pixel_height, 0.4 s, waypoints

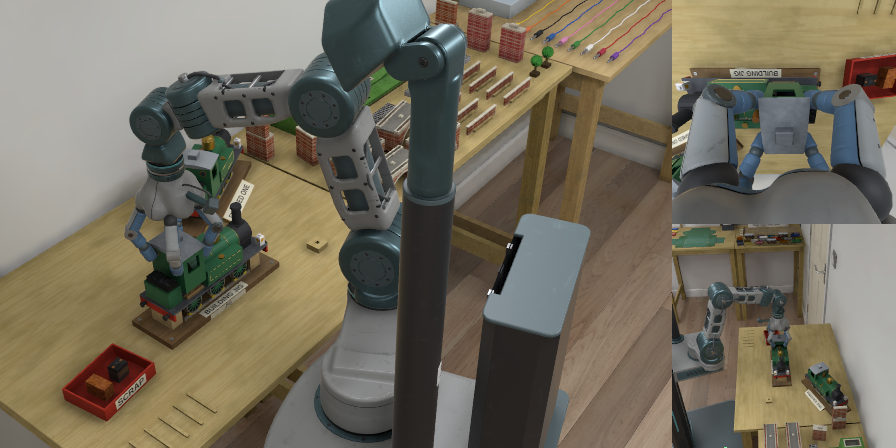R -277 977 1218, -1 100 0, -99 -1 -13, 68, tips 0 -43 157, 44 0 157, 0 44 157, -43 0 157. Base. Camera 1121, 0 60 80, 100 1 0

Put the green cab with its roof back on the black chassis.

R177254134500500499485t500513497i479500494m500479494r520500495 B500500500
